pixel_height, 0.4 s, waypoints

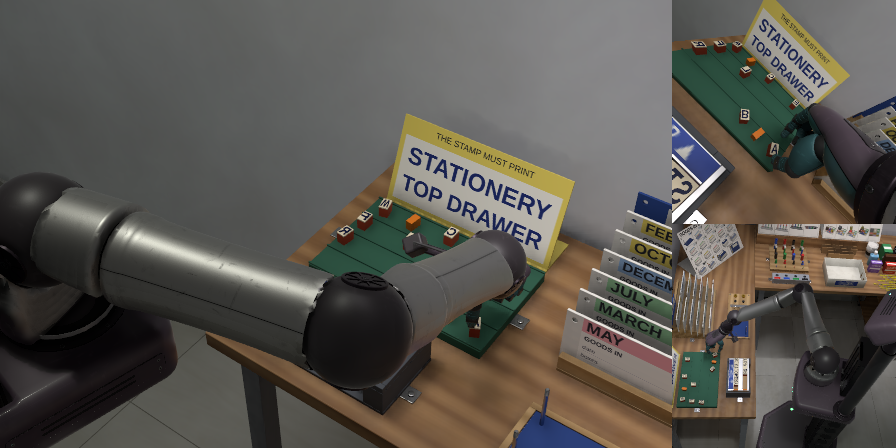R 170 1035 968, -9 100 4, 35 0 94, 18, tips 15 24 124, 15 70 126, 7 44 74, -10 40 66, -21 39 59. Base. Camera 1087, -2 67 74, 100 3 0

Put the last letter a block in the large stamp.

R475309045497474489501t500500500i500500500m500500500l500500500 B500500500
